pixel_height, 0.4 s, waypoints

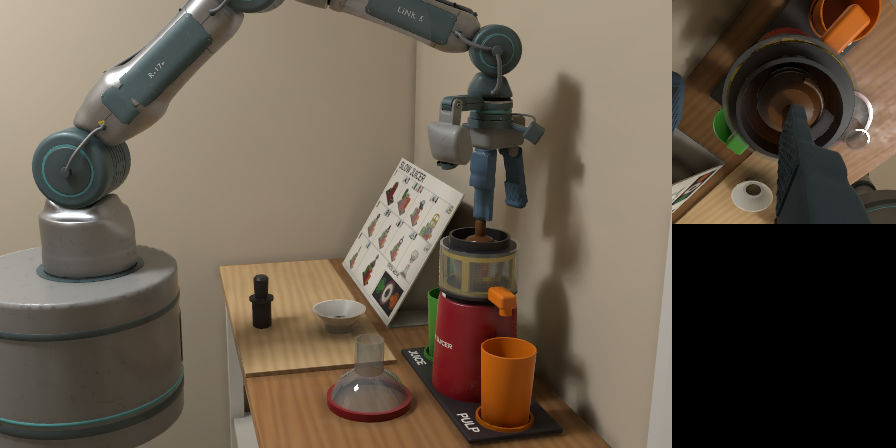R 234 305 1243, -1 100 0, -77 -1 -64, 66. Camera 610, 0 25 97, 100 0 0

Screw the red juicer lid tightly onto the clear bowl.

R463195333500500500500
